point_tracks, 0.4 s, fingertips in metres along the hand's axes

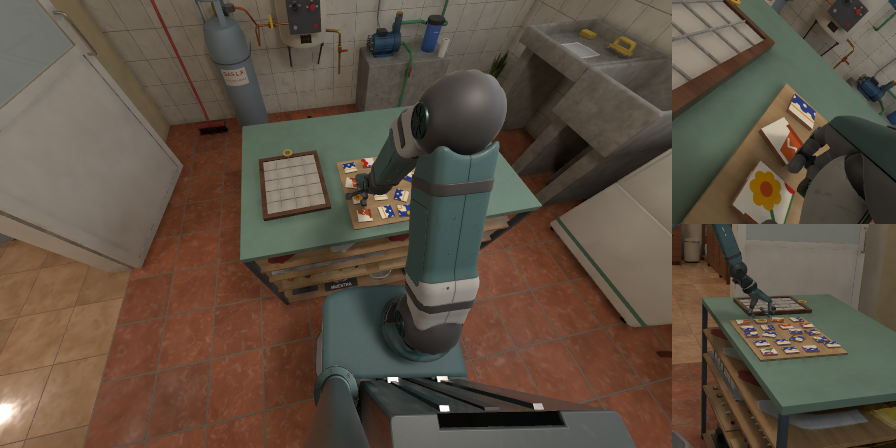R 93 -108 862, 0 51 86, -13 -85 51, 33, tips 16 14 109, 16 80 110, 6 44 75. Base. Camera 723, 0 -50 -87
0: (362.4, 173.1, 0.759)
1: (360.5, 200.5, 0.849)
2: (357.9, 189.8, 0.876)
3 thumb: (0.016, 0.014, 0.109)
4 index: (0.016, 0.080, 0.110)
5 middle: (0.006, 0.044, 0.075)
base: (0.000, 0.000, 0.000)

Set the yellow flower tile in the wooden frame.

0: (361.1, 174.8, 0.764)
1: (359.4, 201.6, 0.855)
2: (356.7, 190.8, 0.881)
3 thumb: (0.015, 0.014, 0.108)
4 index: (0.016, 0.080, 0.109)
